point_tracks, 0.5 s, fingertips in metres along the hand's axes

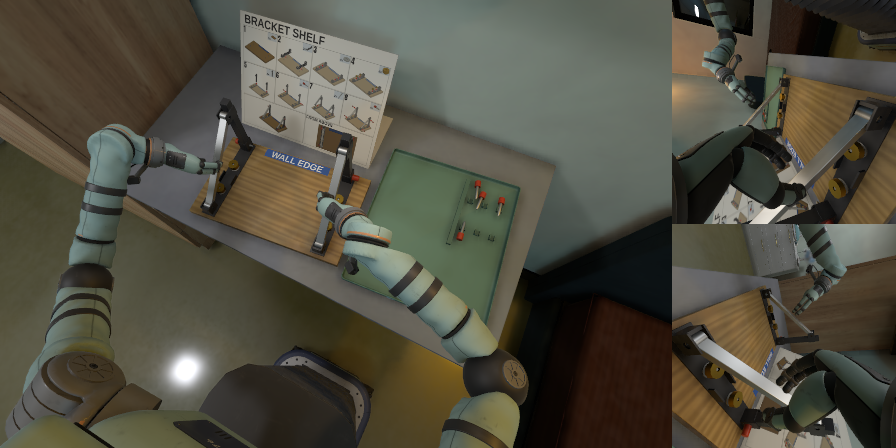R 3 -42 766, 22 -21 95, -86 -50 9, 30, tips 13 18 105, 18 61 105, 4 60 105. L -314 -149 835, 28 -21 94, -92 -34 20, 30, tips 13 -18 105, 18 -61 106, 4 -61 106. Base. Camera 833, -5 -38 -92
0: (323.2, 214.5, 0.651)
1: (346.1, 209.9, 0.763)
2: (326.9, 199.0, 0.768)
3 thumb: (0.013, 0.018, 0.105)
4 index: (0.018, 0.061, 0.105)
5 middle: (0.004, 0.060, 0.105)
10: (172.5, 164.9, 0.723)
11: (199.6, 159.5, 0.841)
12: (216.7, 165.7, 0.830)
13 thumb: (0.013, -0.018, 0.105)
14 index: (0.018, -0.061, 0.106)
15 middle: (0.004, -0.061, 0.106)
base: (0.000, 0.000, 0.000)

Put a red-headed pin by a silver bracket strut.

0: (343.1, 215.7, 0.653)
1: (360.5, 216.0, 0.768)
2: (346.7, 198.9, 0.768)
3 thumb: (0.013, 0.017, 0.105)
10: (182.0, 162.8, 0.708)
11: (208.1, 158.6, 0.826)
12: (225.8, 164.9, 0.816)
13 thumb: (0.013, -0.017, 0.105)
14 index: (0.018, -0.061, 0.105)
15 middle: (0.004, -0.060, 0.105)
